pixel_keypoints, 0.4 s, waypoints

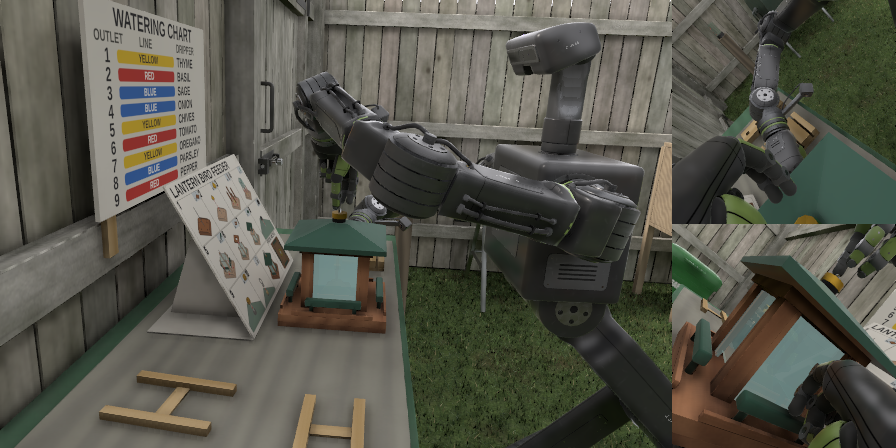R 11 108 1148, -28 91 -30, -32 -38 -87, 24, tips 16 20 107, 16 74 107, 6 43 74, -10 41 66, -21 39 60. L 11 -48 1008, -5 96 27, -32 24 -92, 37, tips 14 -21 124, 23 -72 126, 7 -74 125, -10 -40 65, -22 -40 56. Base. Camera 1271, 4 -96 -26

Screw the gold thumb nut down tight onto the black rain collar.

R518504502506580498503575509t500500500i501491501m500500500l500500500 L507369497500467494507457501t501503500i500497500m500499500r500500501l500500502 B500500500
